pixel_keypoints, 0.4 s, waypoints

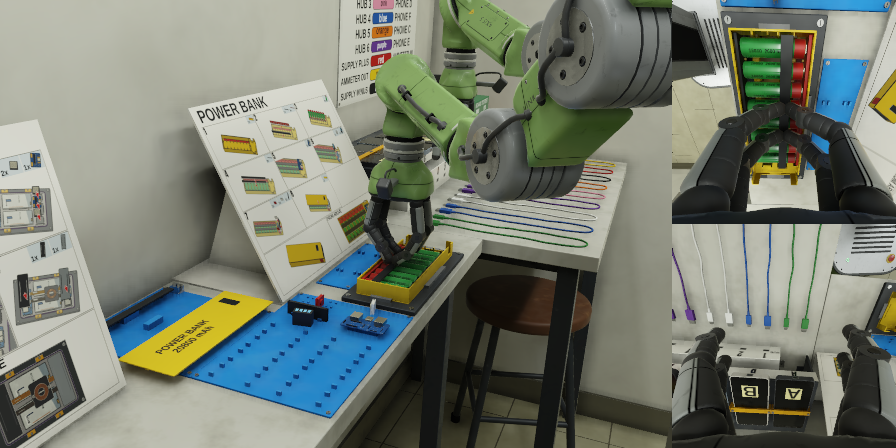R 226 -150 1360, -3 95 31, -32 29 -90, 126, tips 18 -74 147, 18 74 147, -18 74 147, -18 -75 146. L 94 45 1082, -3 95 32, -91 -16 39, 0, tips 18 7 146, 18 -6 145, -18 -7 146, -18 6 146. Base. Camera 420, 3 -95 -31

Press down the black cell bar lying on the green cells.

R621288498622372499609393498t500500500i500500500m500500500r500500500 L564446504554557503566560503t500498499i500504499m500503499r500497499 B500500500
